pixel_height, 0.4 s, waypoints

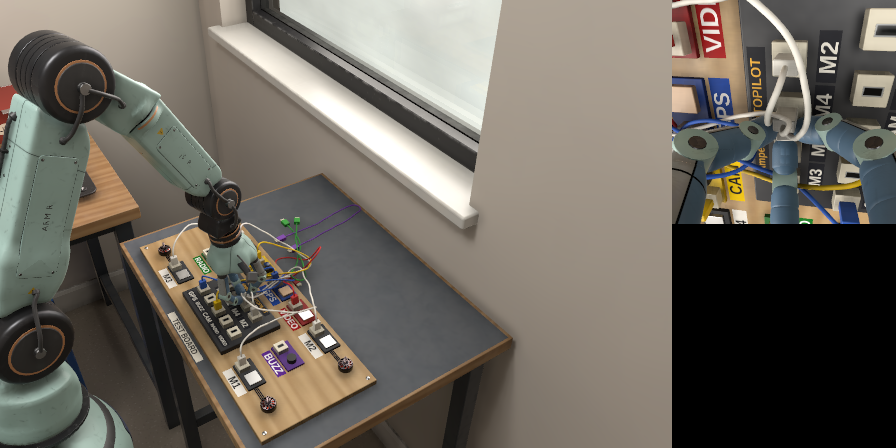R -185 881 918, 11 99 6, -99 11 -5, 9, tips 0 -13 147, 13 9 146, -7 5 147. Base. Camera 934, 0 61 79, 100 0 0

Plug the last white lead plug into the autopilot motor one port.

R242290056500500500491t500506498i496494497m501498500 B500500500
